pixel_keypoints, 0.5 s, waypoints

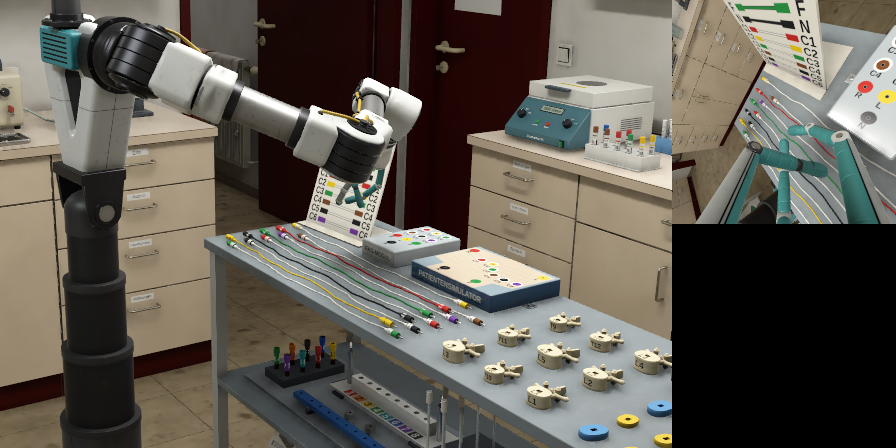R 16 -60 2384, -41 60 69, 45 79 -42, 40, tips 0 53 154, 11 7 200, -11 7 200. Base. Camera 763, 2 -96 -28

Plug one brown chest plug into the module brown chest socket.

R507408529481444528491470529t500500500i500500500m500500500 B500500500
